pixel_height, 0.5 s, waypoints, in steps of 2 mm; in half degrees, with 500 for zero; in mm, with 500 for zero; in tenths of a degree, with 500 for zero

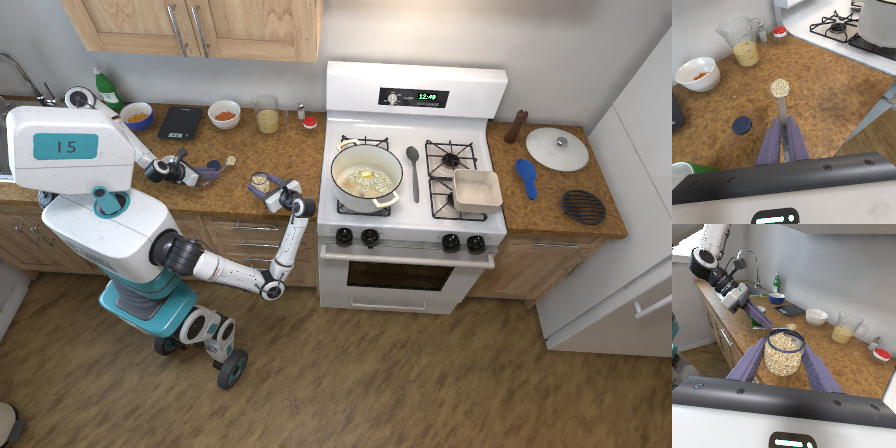R -251 1088 902, -67 33 67, 71 0 71, 65. L -457 1183 1025, 48 67 57, 76 0 -65, 13. Base. Camera 2216, 2 83 56, 100 -2 0

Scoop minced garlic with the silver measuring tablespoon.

R258181564500500500490 L220185475500500499487 B500500500
